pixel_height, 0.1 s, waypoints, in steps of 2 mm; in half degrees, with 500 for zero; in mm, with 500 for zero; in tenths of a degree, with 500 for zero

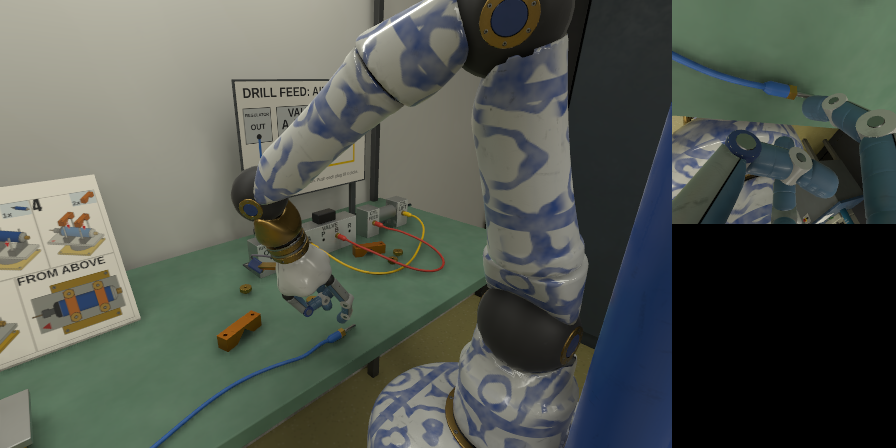R -19 365 512, 33 92 23, 75 -40 52, 35, tips 0 28 102, 21 12 147, -21 12 147. Base. Camera 1277, 0 36 93, 100 1 0

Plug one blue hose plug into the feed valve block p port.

R329326442500499499499t500499499i501500499m499500499 B500500500
